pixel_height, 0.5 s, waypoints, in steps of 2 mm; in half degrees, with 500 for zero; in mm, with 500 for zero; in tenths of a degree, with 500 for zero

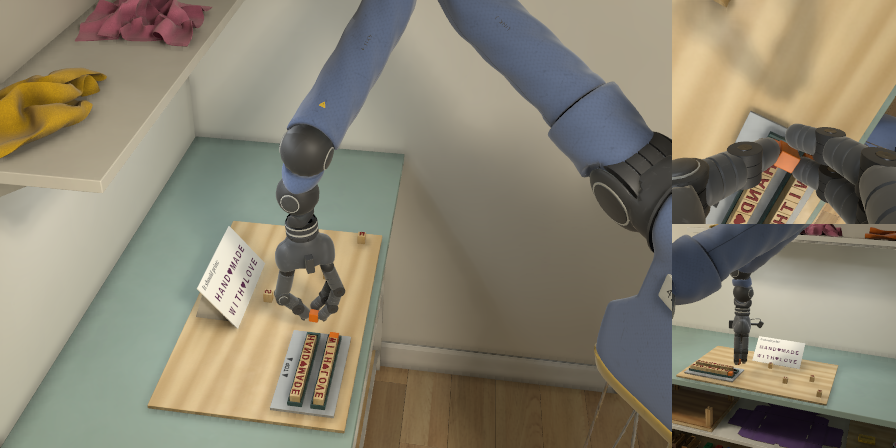R -38 1040 1222, 9 100 -1, 96 -8 25, 6, tips 0 -15 176, 15 10 176, -15 18 178. Base. Camera 1920, 0 57 82, 100 -1 0

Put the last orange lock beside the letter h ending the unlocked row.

R310321428499496500494t500506497i500501500m500493497 B500500500
